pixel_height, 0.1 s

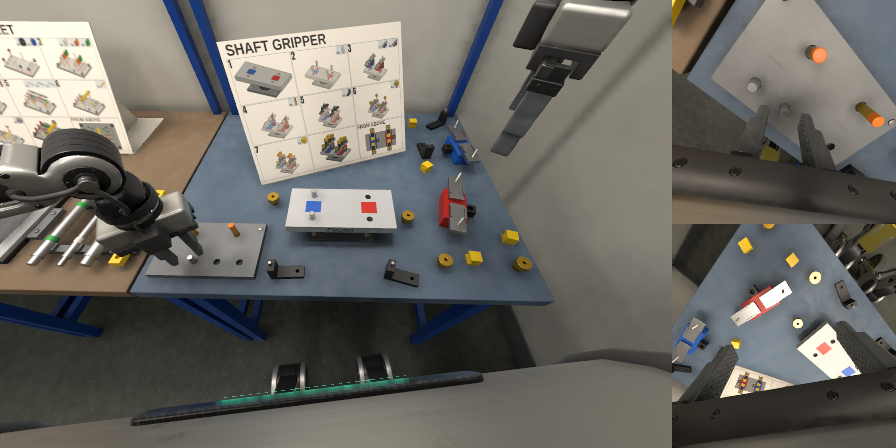R 235 167 287, 0 100 0, -56 0 -83, 110. L -281 379 205, 0 100 0, 88 0 48, 34. Base. Head -6 54. Camera 428, 0 81 58, 100 0 0

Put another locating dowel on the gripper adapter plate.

R513120261 L188255036499500500500 B500500500 E500499
